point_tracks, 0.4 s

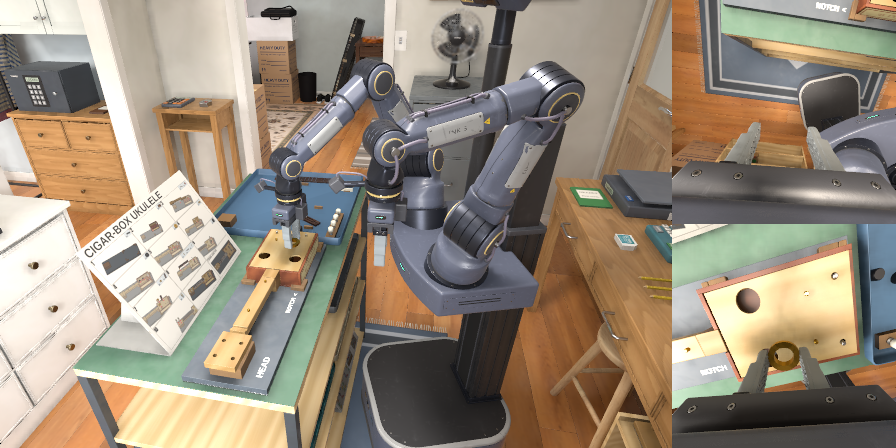R -120 42 1196, 2 86 51, 37 -48 79, 38. L 89 52 869, 2 86 51, 16 -51 85, 58. Base. Camera 1606, -2 -86 -51
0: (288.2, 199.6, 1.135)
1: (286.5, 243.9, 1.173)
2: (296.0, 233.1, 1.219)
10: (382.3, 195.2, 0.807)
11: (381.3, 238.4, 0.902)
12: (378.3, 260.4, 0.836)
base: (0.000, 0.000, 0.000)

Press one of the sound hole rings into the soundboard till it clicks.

0: (291.0, 211.1, 1.116)
1: (290.0, 254.8, 1.158)
2: (298.0, 245.3, 1.196)
10: (382.1, 195.2, 0.808)
11: (381.1, 238.4, 0.902)
12: (378.2, 260.4, 0.836)
